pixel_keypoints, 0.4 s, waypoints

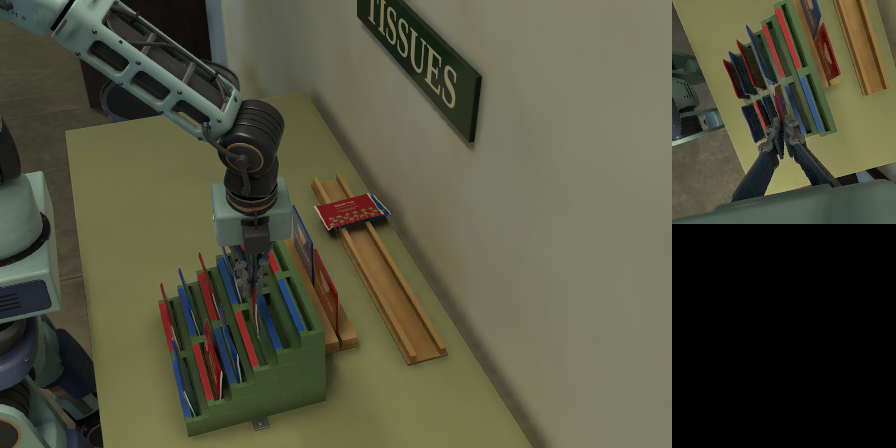R -120 83 1119, -8 65 76, 98 -11 20, 2. Base. Camera 971, -1 -79 -61

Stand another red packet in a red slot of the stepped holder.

R411520517405605513422598515 B500500500
